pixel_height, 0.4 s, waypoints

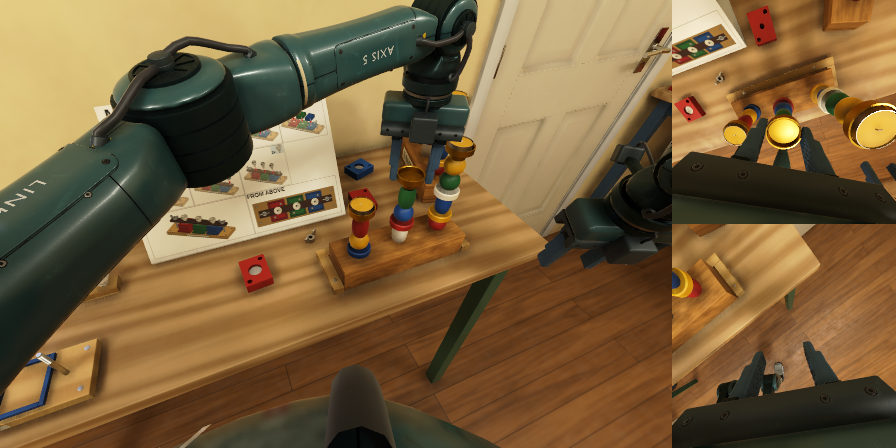R 343 360 296, 2 97 25, 100 -1 -5, 53. L 122 294 419, 1 100 0, 98 -1 -18, 45. Base. Camera 503, 0 70 72, 100 0 0

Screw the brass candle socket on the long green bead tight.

R568257142 L412173208501604499495 B500500500
